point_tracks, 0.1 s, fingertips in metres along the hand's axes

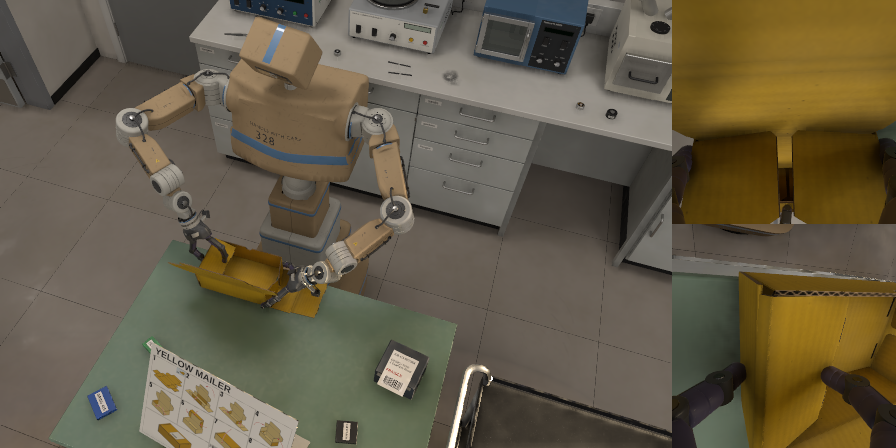R -384 112 1906, 35 77 54, 88 -7 -46, 60, tips 0 -38 146, 0 38 146. L -196 189 1906, -72 21 66, -31 75 -58, 126, tips 0 80 143, 0 -77 144. Base. Camera 2506, 1 -61 -79
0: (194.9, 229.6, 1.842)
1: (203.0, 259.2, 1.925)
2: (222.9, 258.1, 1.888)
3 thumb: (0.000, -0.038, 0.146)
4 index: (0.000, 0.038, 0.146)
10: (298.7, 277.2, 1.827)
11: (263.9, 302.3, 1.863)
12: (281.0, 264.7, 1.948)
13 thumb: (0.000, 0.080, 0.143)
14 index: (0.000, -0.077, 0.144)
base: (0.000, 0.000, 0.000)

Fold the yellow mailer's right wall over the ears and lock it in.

0: (195.3, 229.8, 1.842)
1: (205.0, 259.4, 1.921)
2: (221.1, 258.5, 1.892)
3 thumb: (0.000, -0.032, 0.145)
4 index: (0.000, 0.028, 0.145)
10: (298.4, 277.2, 1.827)
11: (263.6, 302.0, 1.865)
12: (280.8, 264.6, 1.949)
13 thumb: (0.000, 0.058, 0.150)
14 index: (0.000, -0.039, 0.152)
